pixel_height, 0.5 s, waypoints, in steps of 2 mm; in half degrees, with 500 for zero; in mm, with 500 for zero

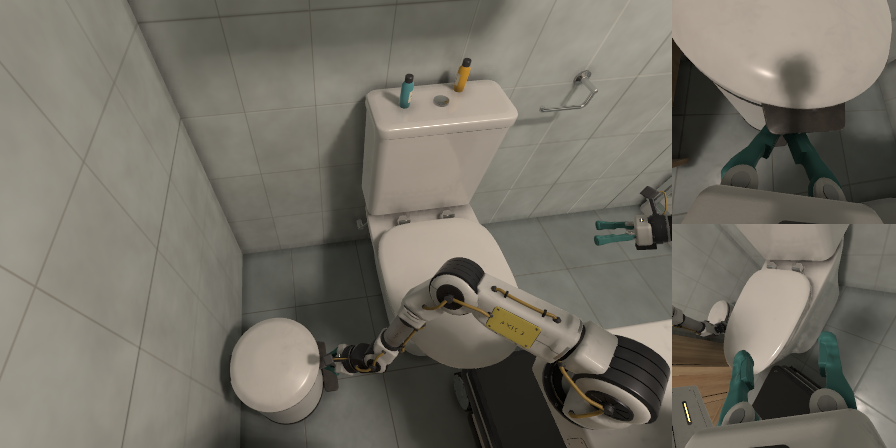R 648 705 466, -75 59 30, 57 35 74, 72. L -32 1025 237, -70 71 8, 12 0 99, 0. Camera 1357, 0 82 57, 100 0 0

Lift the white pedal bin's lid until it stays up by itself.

R600232326500500500500 L323356193500499501501
